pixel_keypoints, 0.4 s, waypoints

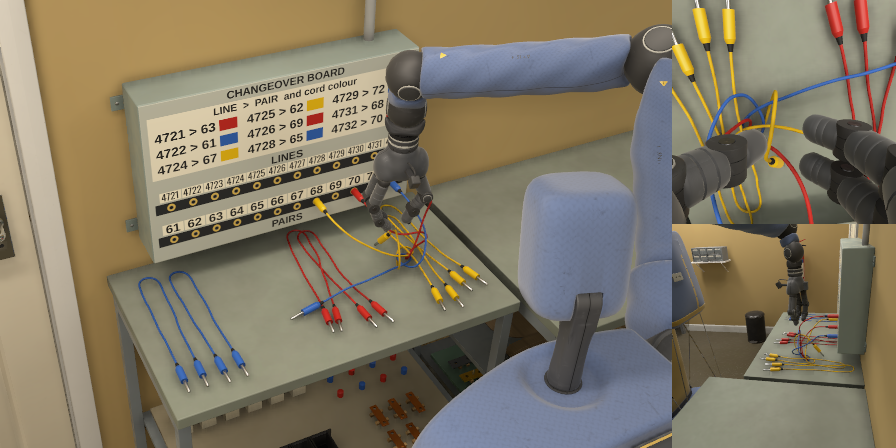R 123 -16 1947, -4 77 63, -97 12 -20, 24, tips 0 -24 176, 15 23 178, -15 23 178. Base. Camera 1312, 3 -80 -60

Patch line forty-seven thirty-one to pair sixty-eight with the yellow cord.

R561417500568485500547489500t500501500i500500500m500500500 B500500500
